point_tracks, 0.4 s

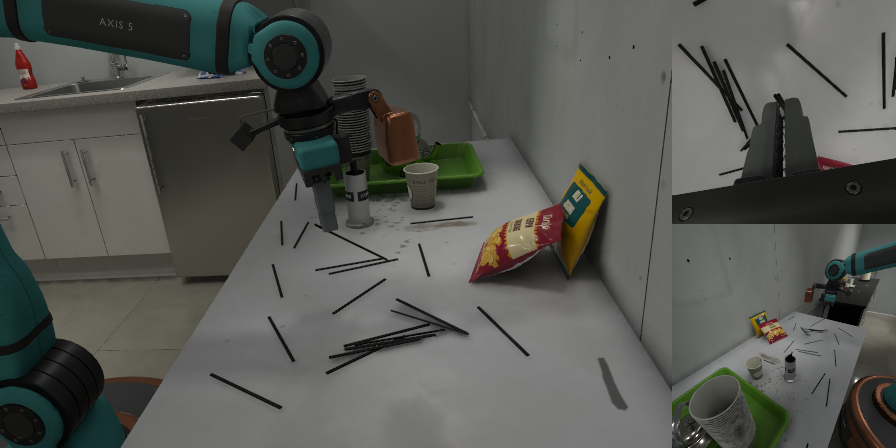R -10 -5 739, 18 88 43, -19 -40 90, 4. Camera 431, -11 -92 -38
0: (309.3, 133.4, 0.687)
1: (328.8, 222.6, 0.728)
2: (325.5, 215.5, 0.749)

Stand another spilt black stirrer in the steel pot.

0: (329.1, 86.2, 0.756)
1: (328.3, 171.5, 0.799)
2: (328.0, 164.9, 0.822)
